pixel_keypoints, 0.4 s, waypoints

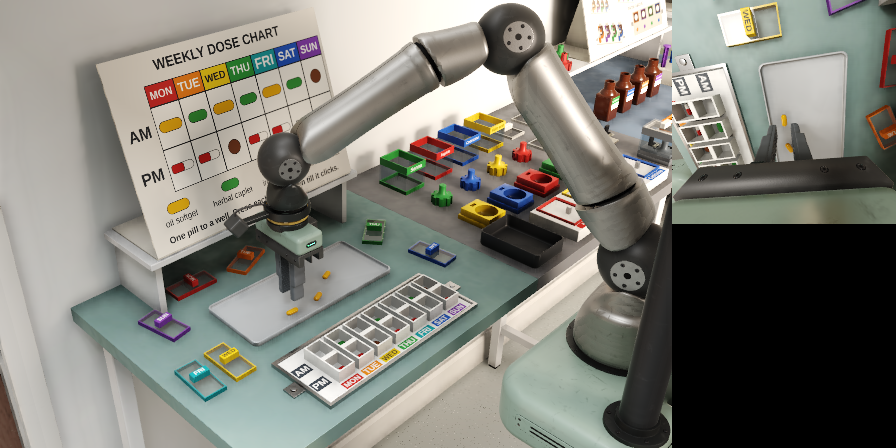R -70 100 1230, 2 86 50, -64 -38 67, 19. Base. Camera 1616, -1 -86 -51

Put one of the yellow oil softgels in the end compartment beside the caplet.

R452525514463629514448613514 B500500500
